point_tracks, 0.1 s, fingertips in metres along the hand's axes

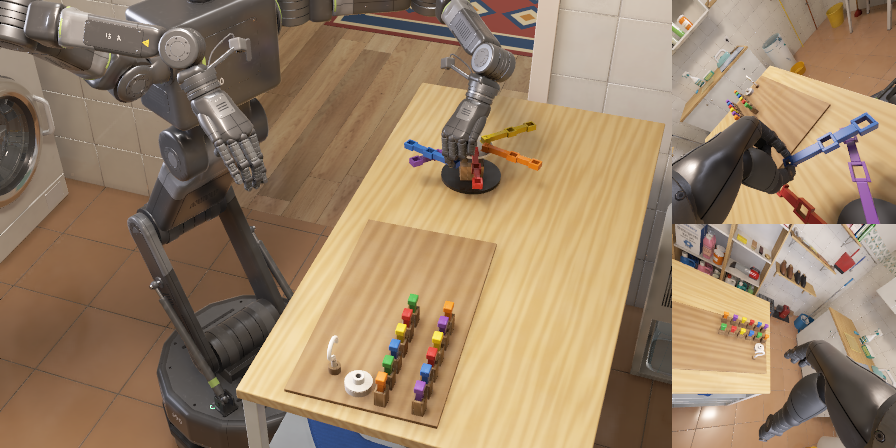R -170 -104 1681, 3 77 63, 68 45 -58, 96, tips 15 -12 123, 21 106 124, 4 106 125, -13 107 122, -28 104 102. L 258 -139 2073, 3 78 63, 62 -51 60, 4, tips 15 -33 124, 17 -58 125, 6 -45 63, -10 -42 57, -22 -40 52. Base. Camera 1352, -3 -78 -63
0: (231.4, 105.2, 1.605)
1: (218.0, 150.1, 1.715)
2: (259.0, 177.4, 1.647)
3 thumb: (0.015, -0.012, 0.123)
4 index: (0.021, 0.106, 0.124)
5 middle: (0.004, 0.106, 0.125)
6 ring: (-0.013, 0.107, 0.122)
7 little: (-0.028, 0.104, 0.102)
10: (457.1, 111.5, 1.998)
11: (457.1, 156.0, 2.080)
12: (451.1, 161.2, 2.066)
13 thumb: (0.015, -0.033, 0.124)
14 index: (0.017, -0.058, 0.125)
15 middle: (0.006, -0.045, 0.063)
16 ring: (-0.010, -0.042, 0.057)
17 little: (-0.022, -0.040, 0.052)
base: (0.000, 0.000, 0.000)

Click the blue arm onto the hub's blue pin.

0: (231.5, 105.5, 1.605)
1: (218.0, 150.4, 1.715)
2: (259.0, 177.7, 1.648)
10: (461.7, 86.4, 2.036)
11: (460.4, 131.2, 2.119)
12: (455.9, 135.4, 2.106)
13 thumb: (0.017, -0.049, 0.118)
14 index: (0.019, -0.042, 0.119)
16 ring: (-0.010, -0.042, 0.056)
17 little: (-0.021, -0.041, 0.051)
